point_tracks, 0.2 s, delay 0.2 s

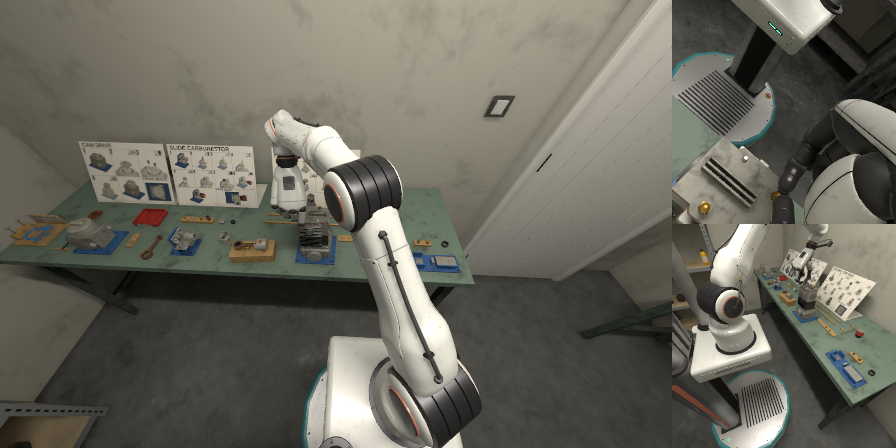R -123 -30 802, -2 49 87, 8 87 -48, 0, tips 24 53 155, 26 78 156, 9 64 89, -14 60 80, -31 60 72. Base. Head 3 49. Camera 1634, 0 -65 -76
0: (296.1, 194.8, 0.697)
1: (300.6, 212.4, 0.807)
2: (300.7, 217.1, 0.797)
3: (0.024, 0.053, 0.155)
4: (0.026, 0.078, 0.156)
5: (0.009, 0.064, 0.089)
6: (-0.014, 0.060, 0.080)
7: (-0.031, 0.060, 0.072)
base: (0.000, 0.000, 0.000)
head: (0.053, 0.862)

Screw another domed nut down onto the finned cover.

0: (297.4, 190.7, 0.707)
1: (299.1, 213.1, 0.807)
2: (302.7, 217.4, 0.795)
3: (0.024, 0.048, 0.155)
4: (0.026, 0.085, 0.156)
5: (0.009, 0.063, 0.098)
6: (-0.014, 0.058, 0.088)
7: (-0.031, 0.057, 0.079)
